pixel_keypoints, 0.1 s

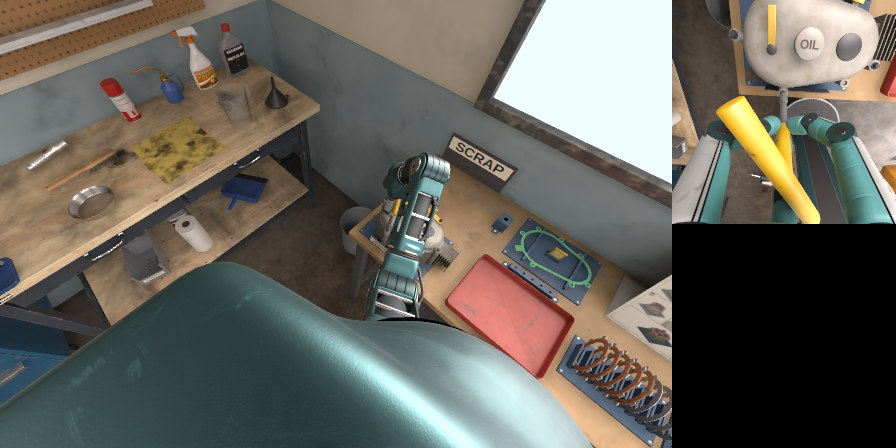R 172 -45 798, 0 52 86, 30 81 -49, 7, tips 0 -13 150, 10 6 150, -10 6 149. Base. Camera 900, 0 -52 -86

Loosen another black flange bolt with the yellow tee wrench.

R566437503555467508560486496t500528481i468480471m531481472 B500500500
